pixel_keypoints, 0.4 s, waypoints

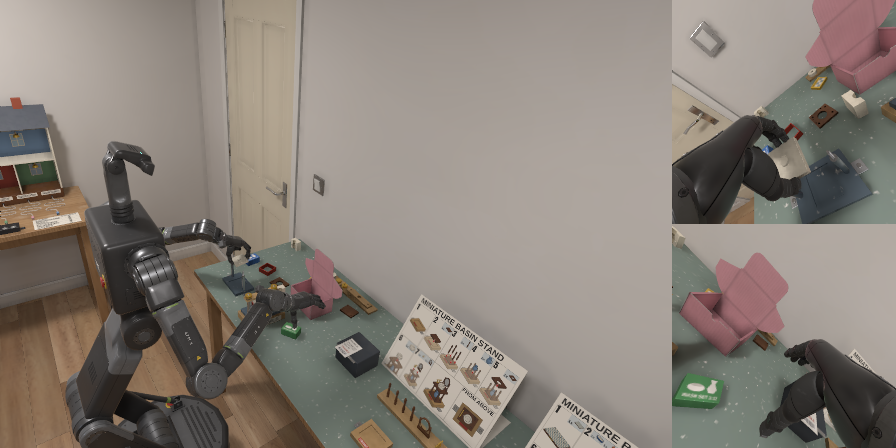R -109 332 1519, 23 77 60, 67 -57 47, 96, tips 15 -12 123, 21 106 124, 4 106 125, -13 107 122, -28 104 102. L -426 155 1829, 4 83 55, -80 36 -48, 55, tips 15 -12 124, 24 -82 125, 6 -82 125, -10 -42 56, -22 -42 51. Base. Camera 1167, 8 -88 -47

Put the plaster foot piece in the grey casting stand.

R460600500t500500500i500500500m500500500r500500500l500500500 L402542519397579514409573513t501485498i499508500m500507499r500500500l501500500 B500500500
